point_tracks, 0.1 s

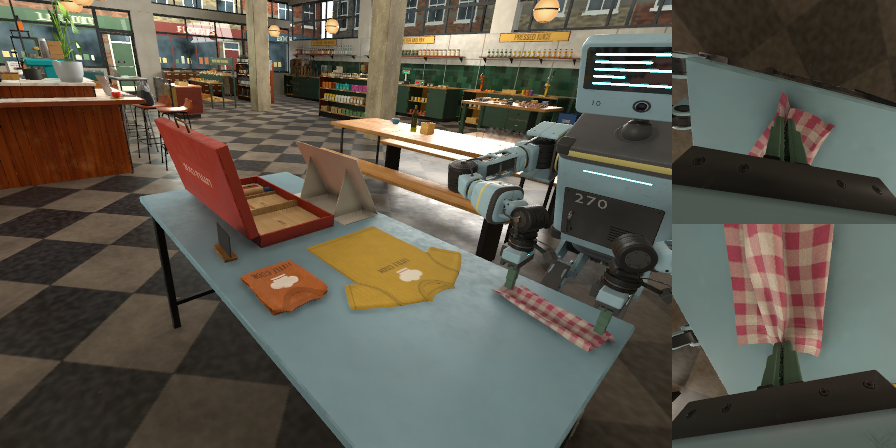R 511 174 1028, -4 91 40, -76 23 -61, 2. L 648 254 858, -5 91 41, -76 23 -60, 3. Base. Camera 588, 4 -91 -41
0: (519.7, 246.1, 0.979)
1: (510.9, 281.1, 1.034)
2: (507.4, 283.6, 1.021)
10: (617.8, 285.5, 0.809)
11: (597.9, 328.5, 0.851)
12: (600.8, 324.6, 0.865)
base: (0.000, 0.000, 0.000)

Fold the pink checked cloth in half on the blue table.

0: (519.6, 241.2, 0.969)
1: (510.6, 276.9, 1.024)
2: (507.4, 279.2, 1.012)
10: (618.4, 279.7, 0.800)
11: (598.9, 323.2, 0.843)
12: (601.5, 319.8, 0.855)
